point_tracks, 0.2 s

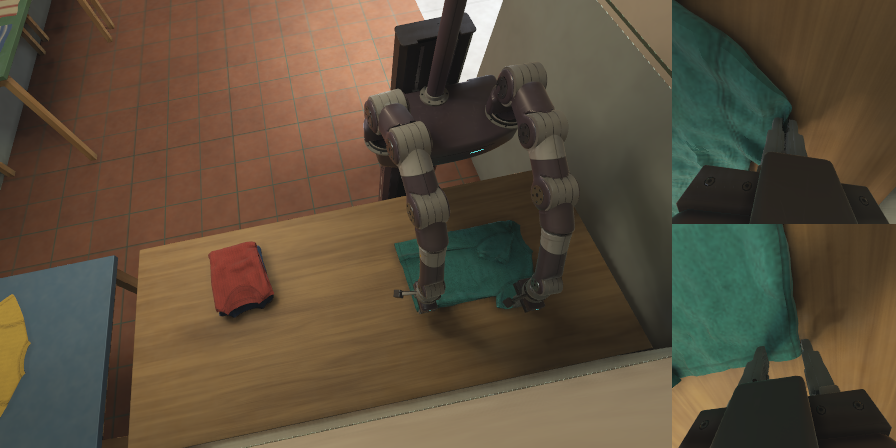R 291 272 1231, 8 43 90, 18 88 -44, 44. L 617 267 1221, 7 44 89, 19 87 -45, 7. Base. Camera 2073, -7 -43 -90
0: (425.1, 293.5, 1.123)
1: (417.3, 293.4, 1.245)
2: (422.5, 311.6, 1.217)
10: (530.8, 291.9, 1.114)
11: (517.8, 305.3, 1.215)
12: (514.6, 297.8, 1.227)
base: (0.000, 0.000, 0.000)

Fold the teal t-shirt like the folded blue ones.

0: (425.2, 293.7, 1.122)
1: (417.4, 293.5, 1.244)
2: (422.7, 311.9, 1.216)
10: (530.4, 291.9, 1.116)
11: (517.4, 305.2, 1.217)
12: (514.1, 297.4, 1.229)
